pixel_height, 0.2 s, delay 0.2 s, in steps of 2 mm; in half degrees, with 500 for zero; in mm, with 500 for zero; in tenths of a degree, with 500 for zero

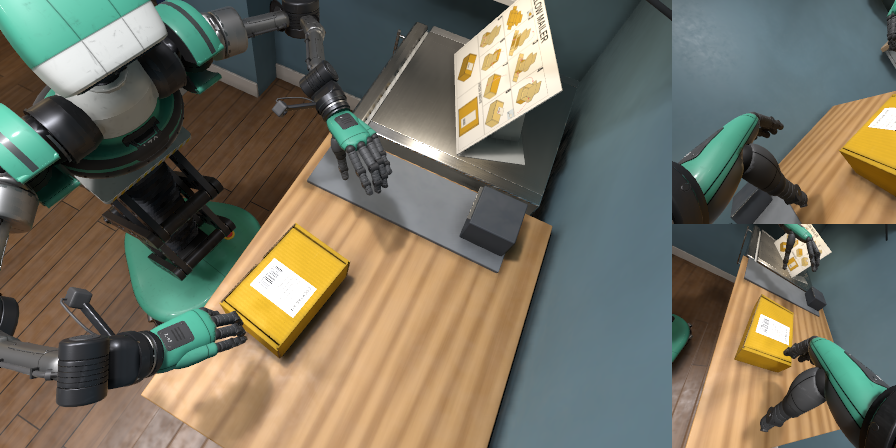R -179 691 152, 0 100 0, 79 0 61, 96, tips 15 -12 123, 21 101 126, 3 106 126, -13 106 122, -28 104 103. L 87 673 471, 30 78 -54, -38 62 69, 96, tips 15 12 123, 21 -106 124, 3 -106 126, -13 -107 122, -28 -105 102. Base. Camera 1724, 6 87 48, 100 -6 0

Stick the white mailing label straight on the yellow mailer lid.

done
